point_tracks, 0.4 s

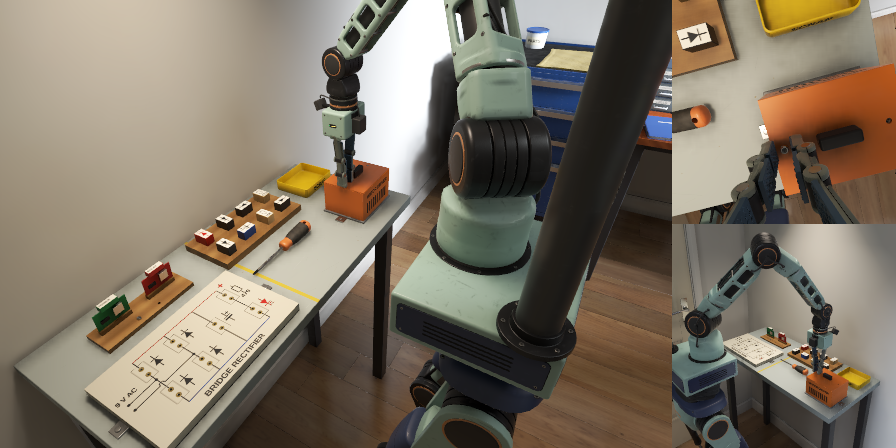R 23 -119 1080, 3 81 59, 53 -52 67, 17. Base. Camera 655, -4 -81 -59
0: (343.2, 130.6, 1.009)
1: (340.4, 178.7, 1.068)
2: (348.0, 172.2, 1.093)
base: (0.000, 0.000, 0.000)

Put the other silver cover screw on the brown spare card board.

0: (343.5, 131.7, 1.011)
1: (341.7, 178.7, 1.073)
2: (347.3, 173.9, 1.091)
